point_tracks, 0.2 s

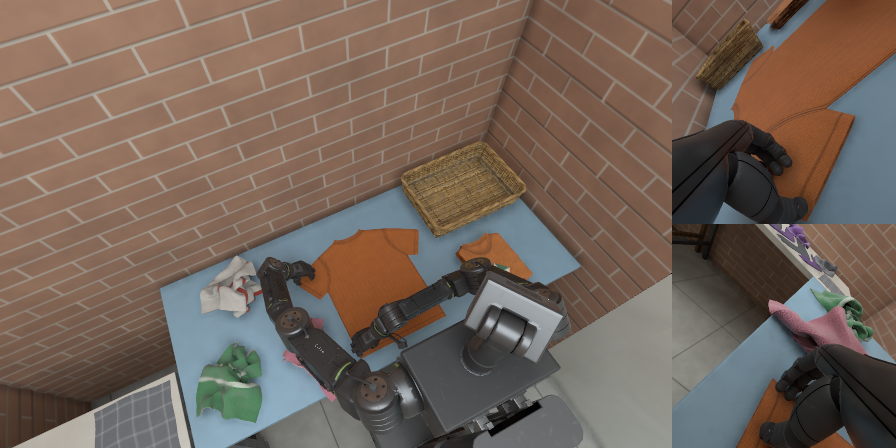R 101 418 1281, 7 52 85, -91 39 -17, 31, tips 12 16 105, 17 61 105, 3 60 106, -10 61 102, -23 64 92. L -114 210 1427, 7 52 85, -86 46 -21, 32, tips 12 -17 105, 18 -62 105, 3 -61 105, -10 -61 102, -23 -63 92. Base. Camera 1328, -7 -52 -85
0: (365.4, 339.1, 1.179)
1: (372.3, 345.2, 1.285)
2: (358.5, 352.1, 1.277)
3: (0.012, 0.016, 0.105)
4: (0.017, 0.061, 0.105)
5: (0.003, 0.060, 0.106)
6: (-0.010, 0.061, 0.102)
7: (-0.023, 0.064, 0.092)
10: (299.4, 265.6, 1.325)
11: (298.1, 282.9, 1.422)
12: (310.4, 276.1, 1.433)
13: (0.012, -0.017, 0.105)
14: (0.018, -0.062, 0.105)
15: (0.003, -0.061, 0.105)
16: (-0.010, -0.061, 0.102)
17: (-0.023, -0.063, 0.092)
base: (0.000, 0.000, 0.000)

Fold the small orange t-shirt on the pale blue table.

0: (366.4, 338.6, 1.182)
1: (372.0, 345.4, 1.287)
2: (360.7, 351.0, 1.280)
3: (0.012, 0.021, 0.105)
4: (0.017, 0.056, 0.105)
5: (0.003, 0.054, 0.106)
6: (-0.010, 0.056, 0.102)
7: (-0.023, 0.060, 0.092)
10: (300.3, 265.6, 1.328)
11: (299.9, 282.4, 1.426)
12: (310.2, 276.7, 1.435)
13: (0.012, -0.022, 0.105)
14: (0.018, -0.058, 0.105)
15: (0.003, -0.056, 0.105)
16: (-0.010, -0.056, 0.102)
17: (-0.023, -0.058, 0.092)
